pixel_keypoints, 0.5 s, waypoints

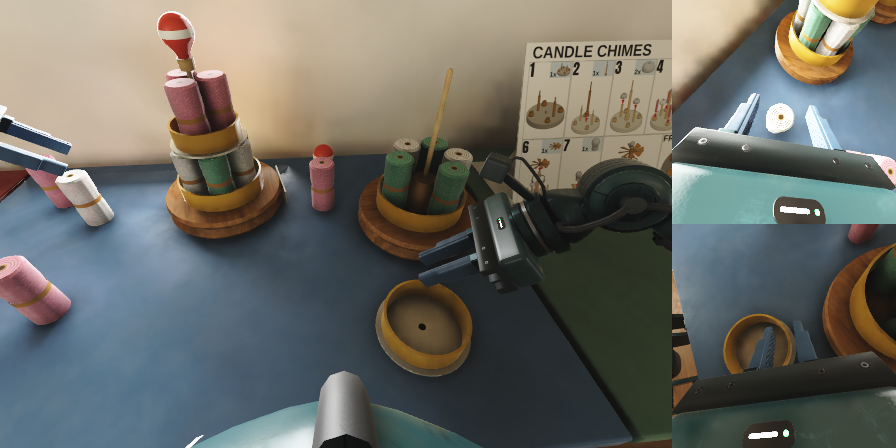R 128 59 409, -69 42 59, 20 -67 71, 26. L -454 -110 492, 62 28 73, 48 60 -64, 66. Base. Head 1 43. Camera 392, 0 -73 -68

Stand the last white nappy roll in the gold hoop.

R685509501593583500592544500 L134369547231440542235403537 B500500500 E497499
